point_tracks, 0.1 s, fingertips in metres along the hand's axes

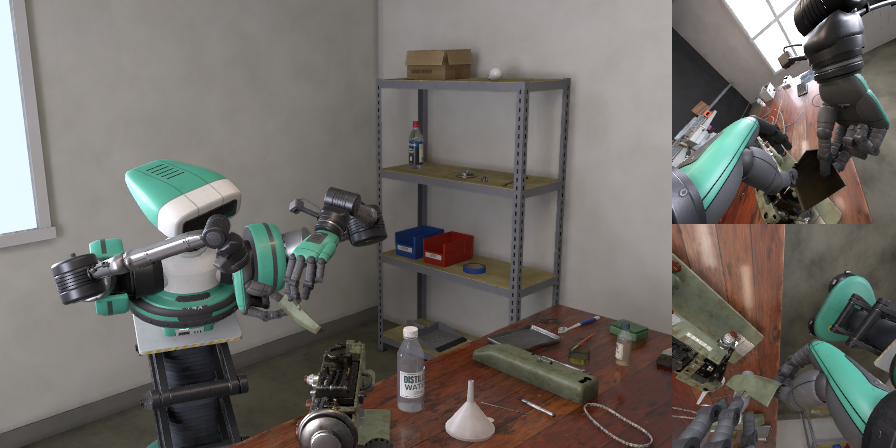R -109 181 1512, 90 37 23, -42 86 30, 0, tips 15 35 125, 22 48 123, 8 48 122, -10 43 55, -22 42 51. L -73 143 1462, -14 99 9, 45 -2 89, 29, tips 15 -24 125, 24 -67 126, 6 -69 126, -10 -40 67, -21 -39 59. Camera 794, -2 -97 -23
0: (230.1, 289.2, 1.485)
1: (285.1, 304.9, 1.509)
2: (281.3, 312.7, 1.515)
3 thumb: (0.015, 0.035, 0.125)
4 index: (0.022, 0.048, 0.123)
5 middle: (0.008, 0.048, 0.122)
6 ring: (-0.010, 0.043, 0.055)
7 little: (-0.022, 0.042, 0.051)
10: (307.2, 235.4, 1.451)
11: (305.1, 292.0, 1.483)
12: (293.2, 294.6, 1.440)
13 thumb: (0.015, -0.024, 0.125)
14 index: (0.024, -0.067, 0.126)
15 middle: (0.006, -0.069, 0.126)
16 ring: (-0.010, -0.040, 0.067)
17 little: (-0.021, -0.039, 0.059)

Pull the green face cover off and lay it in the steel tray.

0: (230.1, 289.1, 1.485)
1: (285.1, 304.8, 1.509)
2: (281.3, 312.5, 1.515)
3 thumb: (0.014, 0.056, 0.117)
4 index: (0.021, 0.040, 0.119)
5 middle: (0.005, 0.040, 0.118)
6 ring: (-0.011, 0.044, 0.055)
10: (308.0, 241.6, 1.453)
11: (304.2, 298.3, 1.480)
12: (294.7, 300.3, 1.446)
13 thumb: (0.015, -0.030, 0.125)
14 index: (0.024, -0.061, 0.126)
15 middle: (0.006, -0.063, 0.126)
